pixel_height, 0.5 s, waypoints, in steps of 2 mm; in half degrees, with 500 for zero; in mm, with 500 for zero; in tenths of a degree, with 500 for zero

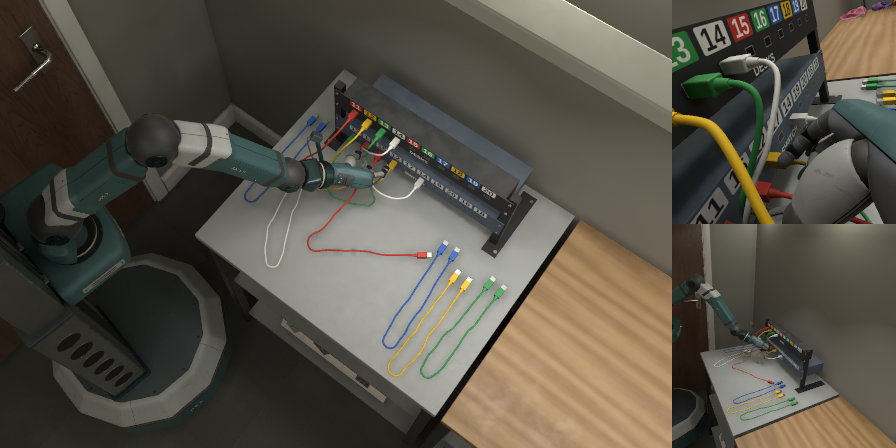R 71 1571 819, 47 54 70, 82 1 -57, 28, tips 16 17 124, 16 77 125, 6 43 74. Base. Camera 2480, -1 92 38, 100 1 0

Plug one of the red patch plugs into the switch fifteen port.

R362168470498505510509t498494500i499503500m500500500 B500500500
